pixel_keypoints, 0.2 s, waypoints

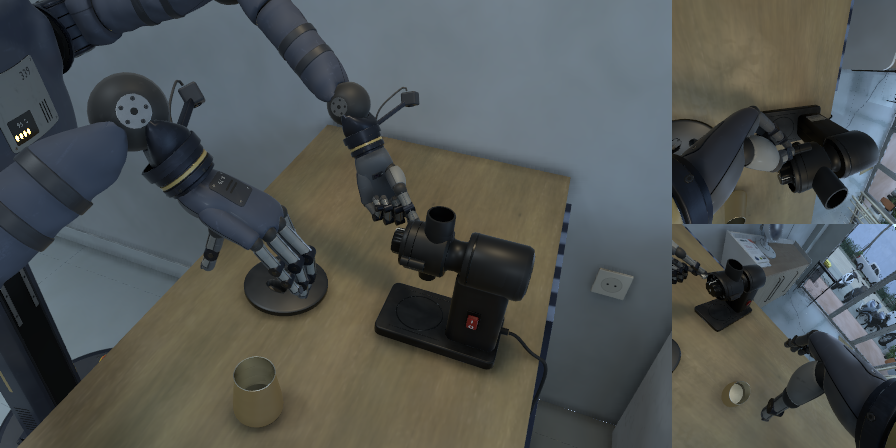R -92 51 632, -1 79 61, 99 11 -12, 96, tips 15 -12 123, 21 106 124, 4 106 125, -13 107 122, -28 104 102. L 126 -5 899, 38 77 -52, -16 -50 -85, 0, tips 18 -40 124, 17 -52 125, 6 -43 71, -10 -40 63, -22 -39 57. Base. Camera 717, 1 -79 -61

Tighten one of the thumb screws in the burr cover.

R412438498373557498469575498 L543422498573496499574505499t498495498i500505498m500500500r500499499l500499499 B500500500
